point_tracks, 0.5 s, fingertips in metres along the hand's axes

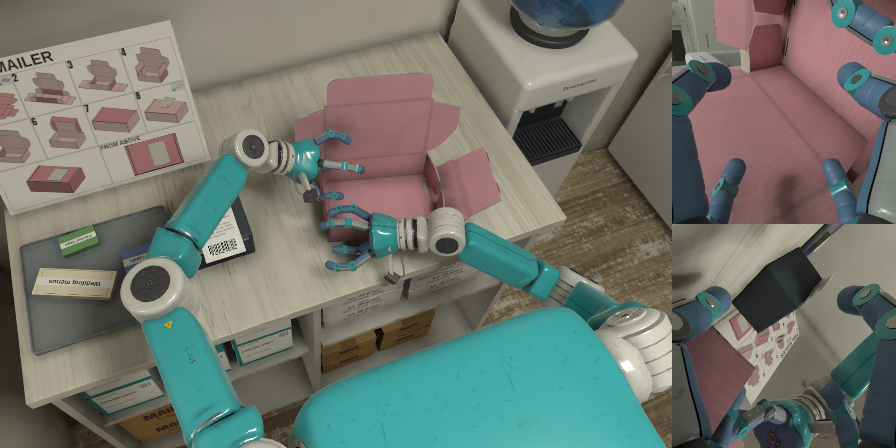R -7 27 1120, -98 6 19, -20 -44 -87, 92, tips 0 -53 123, 53 0 123, 0 53 123, -53 0 123. L 12 -108 1140, 80 8 60, -13 99 4, 92, tips 0 53 123, 53 0 123, 0 -53 123, -53 0 123. Base. Camera 1901, 2 -52 -85
0: (394.4, 233.6, 1.098)
1: (337.0, 249.2, 1.170)
2: (325.1, 224.1, 1.071)
3 thumb: (0.000, -0.053, 0.123)
4 index: (0.053, 0.000, 0.123)
5 middle: (0.000, 0.053, 0.123)
6 ring: (-0.053, 0.000, 0.123)
10: (288.6, 158.3, 1.068)
11: (337.4, 196.0, 1.142)
12: (344.8, 138.4, 1.138)
13 thumb: (0.000, 0.053, 0.123)
14 index: (0.053, 0.000, 0.123)
15 middle: (0.000, -0.053, 0.123)
16 ring: (-0.053, 0.000, 0.123)
base: (0.000, 0.000, 0.000)

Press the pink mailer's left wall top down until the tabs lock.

0: (394.4, 233.6, 1.101)
1: (338.2, 251.6, 1.173)
2: (325.0, 224.4, 1.077)
3 thumb: (0.000, -0.053, 0.124)
6 ring: (-0.046, 0.000, 0.124)
10: (289.6, 168.4, 1.094)
11: (339.1, 203.0, 1.166)
12: (344.5, 146.0, 1.160)
